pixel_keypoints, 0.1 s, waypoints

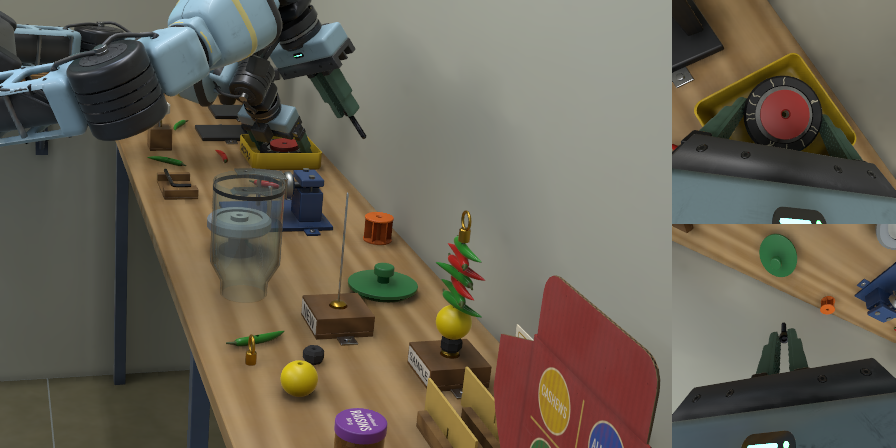R 13 -168 1605, 49 75 44, -71 6 70, 12. L -105 -151 2254, 25 56 79, 88 22 -43, 99. Base. Camera 643, 8 -94 -33

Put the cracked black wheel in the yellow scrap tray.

R466220500515321501501325499 L429329500475395499420378501 B500500500
